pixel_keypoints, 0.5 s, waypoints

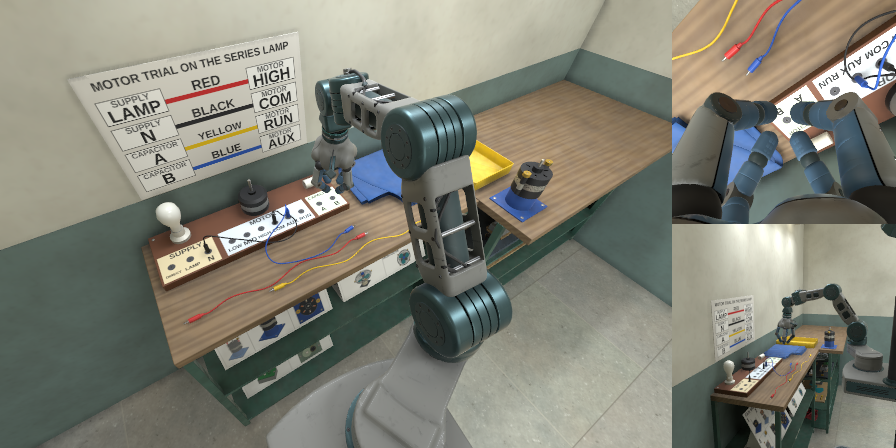R -7 -109 864, -3 57 82, -65 -63 42, 25, tips 0 -22 158, 22 0 157, 0 22 157, -22 0 157. Base. Camera 749, 0 -67 -74

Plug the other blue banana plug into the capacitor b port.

R519411550520468537521450544t500500500i500500500m500500500r500500500 B500500500
